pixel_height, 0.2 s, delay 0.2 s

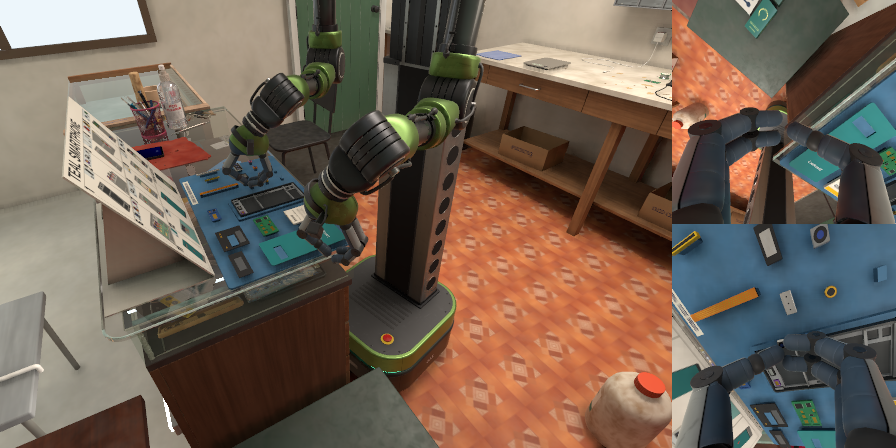R -230 464 810, -16 99 -4, 95 17 25, 0, tips 0 -8 130, 12 8 131, -12 5 129. L -18 443 508, 0 100 0, -92 0 39, 4, tips 0 11 129, 12 -10 131, -12 -10 131. Base. Camera 501, -2 59 81, 100 3 0

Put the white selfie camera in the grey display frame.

R236202019499500500501t500503498i500495497m500501500 L332256058500500500500t500500500i500500500m500500500 B500500500
